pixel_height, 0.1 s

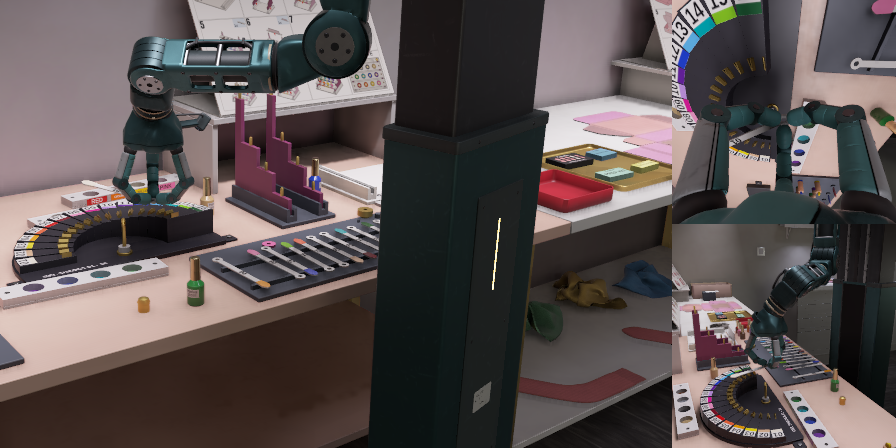R -269 473 1410, -2 100 2, 21 2 -98, 10, tips 0 -13 136, 11 6 136, -12 7 136. Base. Camera 564, 1 33 94, 100 -4 0

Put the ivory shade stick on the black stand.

R147202092500481500490t500503498i496499498m504498497 B500500500
